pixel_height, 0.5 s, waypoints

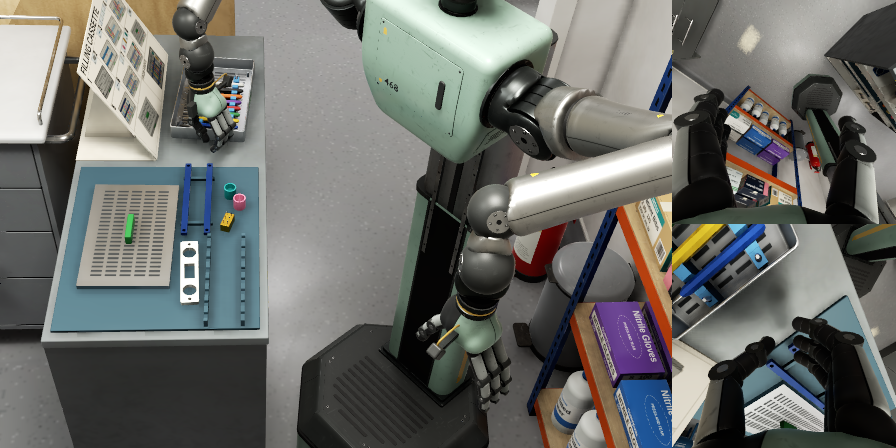R -204 1417 1588, 11 99 -6, 86 -13 -49, 20, tips 0 -20 145, 23 18 146, 0 19 147, -23 18 146. L 263 1136 780, 0 100 0, -68 0 74, 126, tips 0 76 145, 23 -74 147, 0 -74 147, -23 -74 147. Base. Camera 1487, 5 73 68, 100 -6 0

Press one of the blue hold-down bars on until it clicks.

R206185059500433501499t500500500i500500500m500500500r500500500 L458363351500500500500 B500500500
